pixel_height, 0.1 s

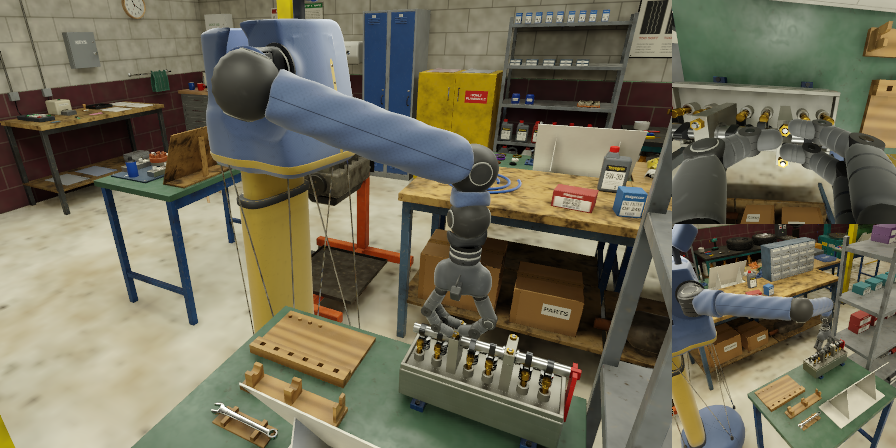R 245 587 743, 1 100 -1, -88 1 48, 1, tips 0 -14 159, 15 14 161, -15 6 158. Camera 763, -1 41 91, 100 2 0

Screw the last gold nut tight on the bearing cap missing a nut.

R457332176500550500499t500508495i500490495m500498499
